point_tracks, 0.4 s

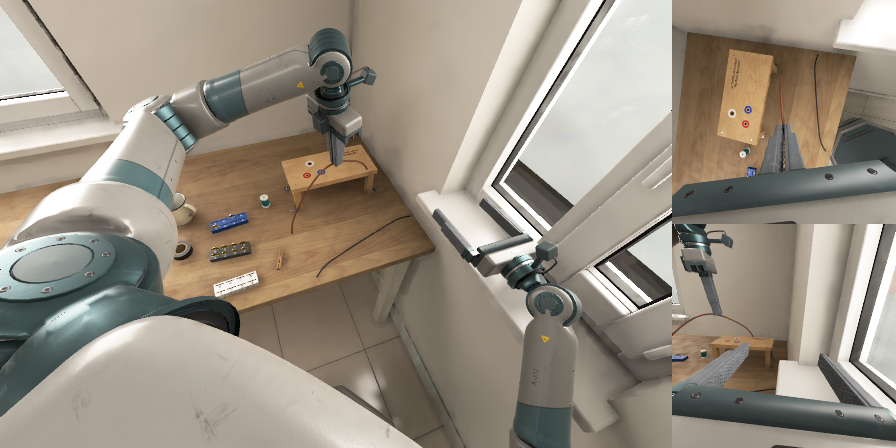R 303 -34 653, -34 -69 64, 94 -21 27, 128. L 1 -167 699, 4 45 89, 63 68 -37, 4. Camera 1491, 0 -62 -79
0: (497.3, 246.3, 0.576)
1: (435.4, 215.0, 0.633)
2: (485.9, 203.0, 0.673)
10: (333.2, 121.3, 0.592)
11: (338.5, 160.7, 0.694)
12: (332.6, 155.3, 0.703)

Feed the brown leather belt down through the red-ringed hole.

0: (497.5, 246.3, 0.576)
1: (435.6, 215.0, 0.633)
2: (486.1, 202.9, 0.673)
10: (322.7, 99.5, 0.595)
11: (322.9, 144.1, 0.694)
12: (320.3, 138.3, 0.704)
